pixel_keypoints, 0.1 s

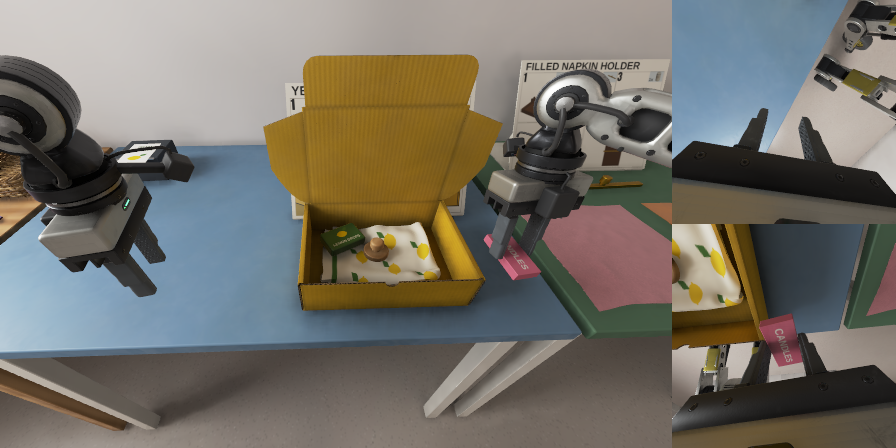R 273 37 413, 2 86 52, 99 -9 13, 38. L -246 61 351, 0 73 68, 24 66 -71, 44. Base. Head 3 43. Camera 436, 0 -73 -68

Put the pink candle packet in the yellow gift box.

R687436463650553465674538487 L258458500 B500500500 E499500
